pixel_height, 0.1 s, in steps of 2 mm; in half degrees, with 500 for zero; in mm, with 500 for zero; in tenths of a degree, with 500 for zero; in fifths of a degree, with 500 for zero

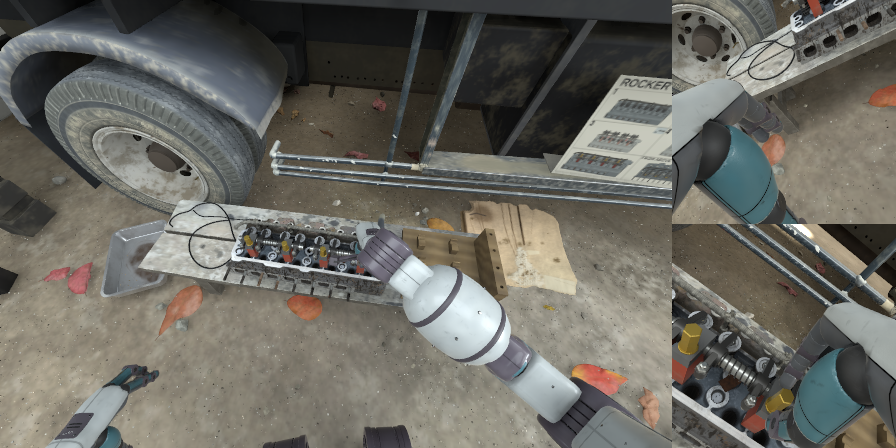R 79 670 353, -1 100 0, 6 0 100, 15, tips 21 33 154, 23 83 155, 9 54 93. L -431 696 -18, 0 100 0, 10 0 -100, 119, tips 21 13 152, 30 -130 154, 6 -130 154. Base. Head -6 55. Camera 1189, 0 82 57, 100 0 0

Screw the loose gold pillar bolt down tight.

R362253263500500500501t500500500i500500500m500500501 B500500500
